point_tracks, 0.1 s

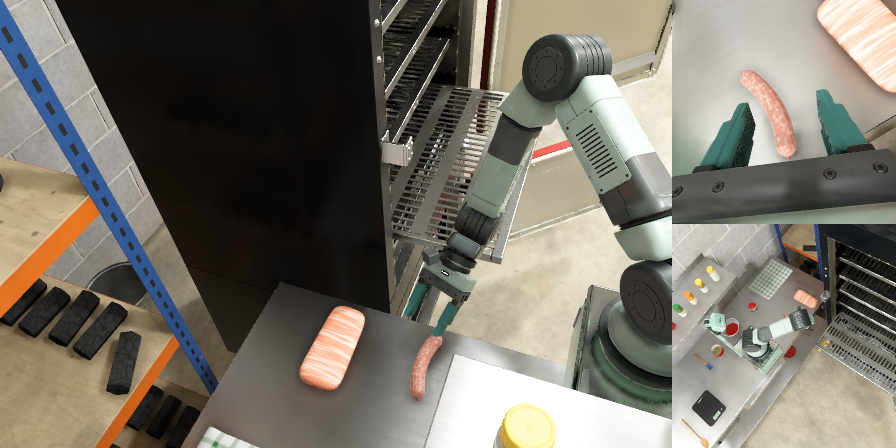R 178 192 1093, -43 88 18, -69 -46 56, 62. Camera 1943, -11 -68 -72
0: (452.4, 267.1, 1.072)
1: (440.3, 330.7, 1.070)
2: (408.2, 308.0, 1.116)

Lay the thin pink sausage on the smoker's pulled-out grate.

0: (454.1, 271.6, 1.087)
1: (446.7, 335.7, 1.077)
2: (411.5, 315.8, 1.118)
